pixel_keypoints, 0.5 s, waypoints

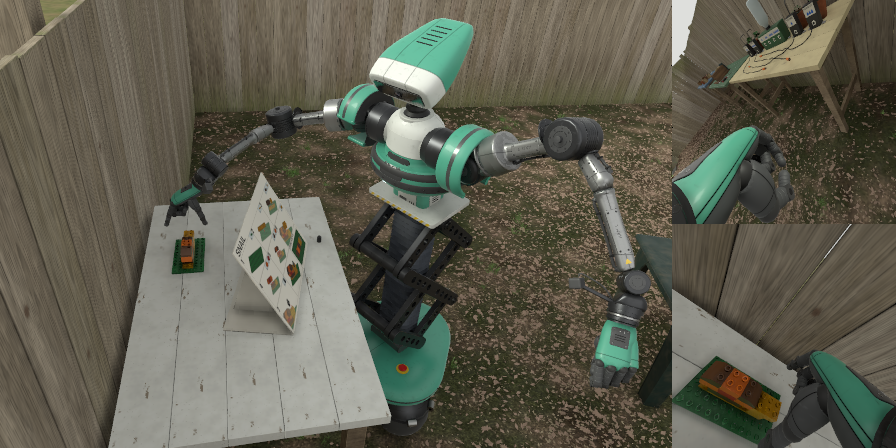R -478 -5 1582, -6 84 54, -99 3 -16, 72, tips 15 -12 123, 15 105 124, 6 44 74, -10 40 66, -22 39 60. L 545 329 1054, -4 83 56, 40 -50 77, 0, tips 17 -37 106, 18 -57 108, 6 -43 74, -10 -40 66, -21 -39 59. Base. Camera 1001, 5 -83 -55

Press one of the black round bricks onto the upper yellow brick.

R358434537371479539351481538t500521501i500477501m500500500r500500500l500500500 L774671500754722502754737498t500499500i500500500m500500500l500500500 B500500500
